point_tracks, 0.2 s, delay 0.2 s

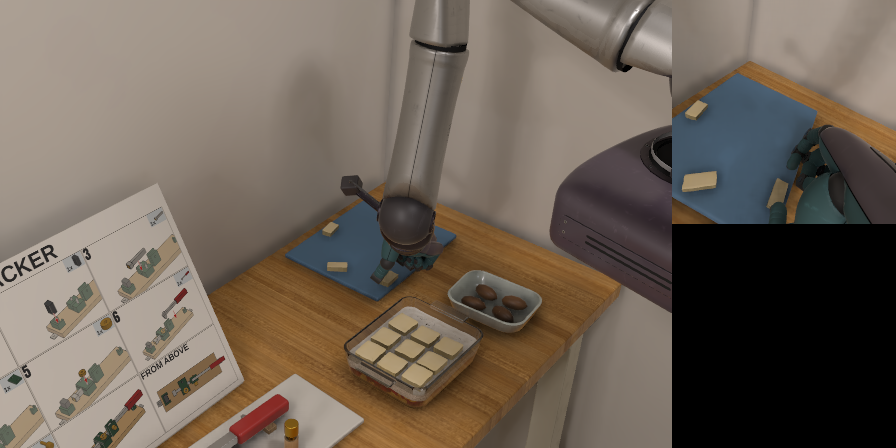R 85 72 1539, -30 68 67, 56 -44 70, 22, tips 17 21 107, 16 73 108, 6 44 74, -10 40 66, -21 39 59. Camera 935, 3 -83 -55
0: (415.7, 216.3, 1.459)
1: (381.5, 274.8, 1.524)
2: (395.5, 262.1, 1.554)
3: (0.017, 0.021, 0.107)
4: (0.016, 0.073, 0.108)
5: (0.006, 0.044, 0.074)
6: (-0.010, 0.040, 0.066)
7: (-0.021, 0.039, 0.059)

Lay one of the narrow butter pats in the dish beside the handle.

0: (415.4, 220.3, 1.462)
1: (381.2, 278.4, 1.528)
2: (395.3, 265.6, 1.558)
3: (0.016, 0.021, 0.107)
5: (0.006, 0.044, 0.073)
